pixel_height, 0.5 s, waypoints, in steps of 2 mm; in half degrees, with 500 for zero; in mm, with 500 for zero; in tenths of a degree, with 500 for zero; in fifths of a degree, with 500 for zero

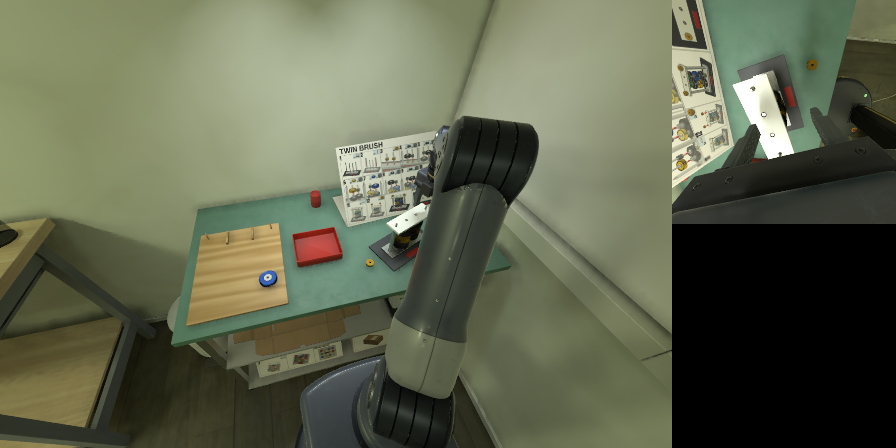R 280 526 569, 0 100 0, 58 -1 -82, 74. Base. Head -16 46. Camera 1543, 0 72 69, 100 0 0

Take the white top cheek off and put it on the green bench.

R413208502500500501500 B500500500 E499500
